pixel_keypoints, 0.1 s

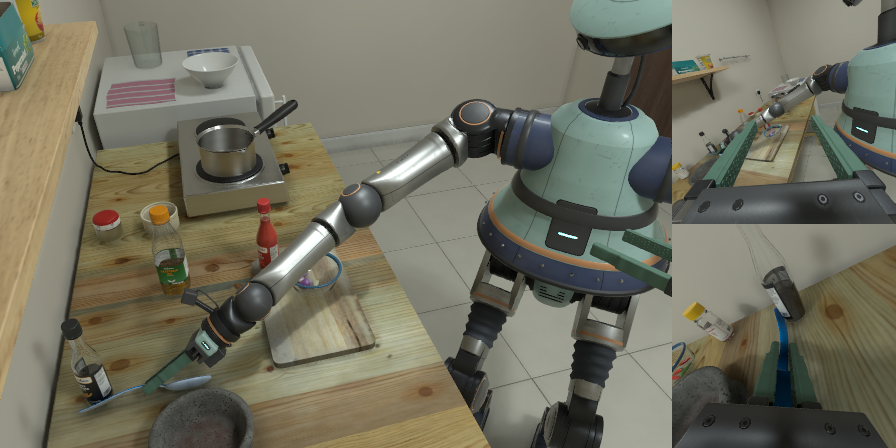R -324 282 942, -78 63 -3, -11 -9 99, 14. L 382 28 726, -61 -40 68, 78 -19 59, 80. Camera 808, -1 -81 -59

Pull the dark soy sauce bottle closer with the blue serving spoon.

R371672502314735511319726505 L866593500
